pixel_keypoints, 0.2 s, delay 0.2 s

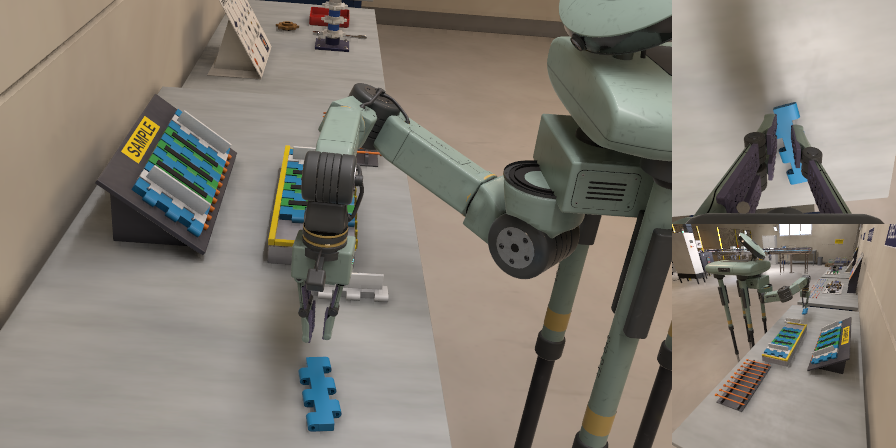R -26 153 1174, -7 88 48, 99 13 -9, 16. Base. Camera 769, 7 -88 -47

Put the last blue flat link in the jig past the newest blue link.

R488596448470703446494702454 B500500500
